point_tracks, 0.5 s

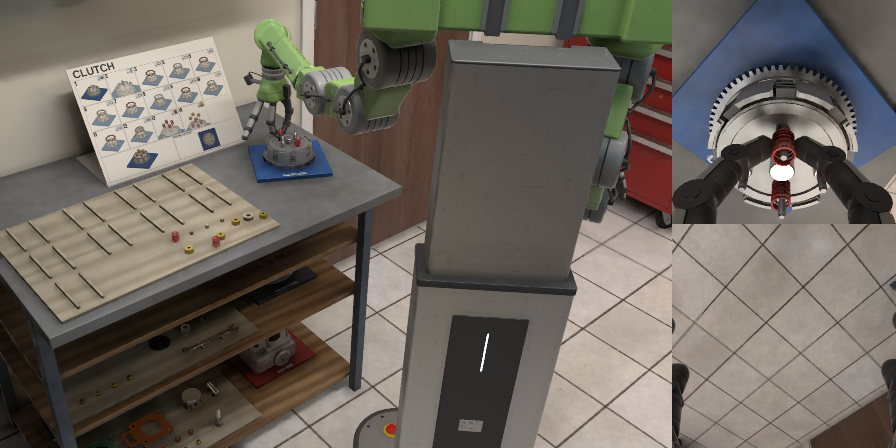R 605 -83 1770, -3 83 55, -100 -6 3, 126, tips 18 -74 147, 18 74 147, -18 74 147, -18 -74 147. L -164 -253 1976, -3 83 55, 53 -46 72, 126, tips 18 102 129, 18 -104 128, -18 -13 147, -18 14 148. Base. Camera 976, 3 -83 -55
0: (599.8, 143.5, 1.704)
1: (619.2, 190.1, 1.767)
2: (557.5, 186.6, 1.772)
3: (0.018, -0.074, 0.147)
4: (0.018, 0.074, 0.147)
5: (-0.018, 0.074, 0.147)
6: (-0.018, -0.074, 0.147)
10: (272.8, 85.9, 1.910)
11: (289.3, 118.1, 2.029)
12: (257.2, 138.3, 1.924)
13: (0.018, 0.102, 0.129)
14: (0.018, -0.104, 0.128)
15: (-0.018, -0.013, 0.147)
16: (-0.018, 0.014, 0.148)
base: (0.000, 0.000, 0.000)

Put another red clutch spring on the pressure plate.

0: (599.8, 143.5, 1.704)
1: (619.2, 190.2, 1.767)
2: (557.4, 186.6, 1.772)
10: (272.9, 88.6, 1.914)
11: (289.3, 120.6, 2.033)
12: (257.2, 140.9, 1.929)
14: (0.018, -0.105, 0.126)
15: (-0.018, -0.011, 0.144)
16: (-0.018, 0.011, 0.145)
